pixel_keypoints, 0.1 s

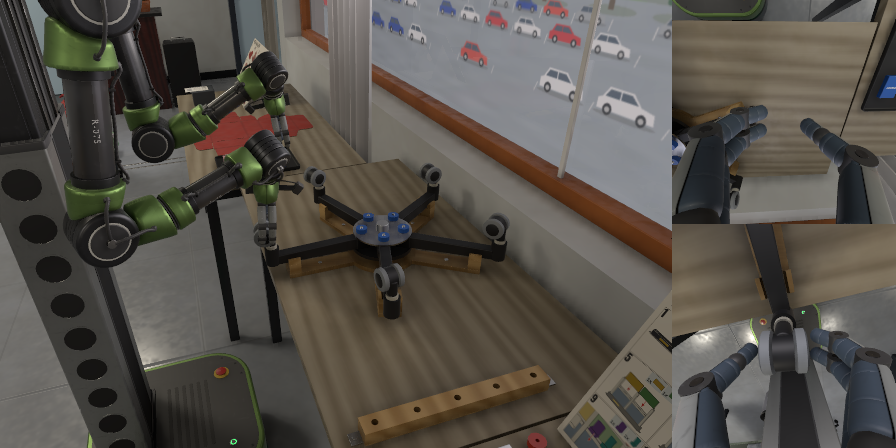R -166 15 1189, -6 87 50, 17 50 -85, 58, tips 0 -38 145, 12 37 147, -12 37 147. L -159 -248 1468, 12 82 56, -22 -53 82, 36, tips 0 27 145, 12 -26 146, -12 -27 147. Base. Camera 740, -3 -86 -50

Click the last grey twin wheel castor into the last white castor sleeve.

R428423486428482485430505489t500500500i500500500m500500500 L438315500444366502447380498t500500500i500500500m500499500 B500500500
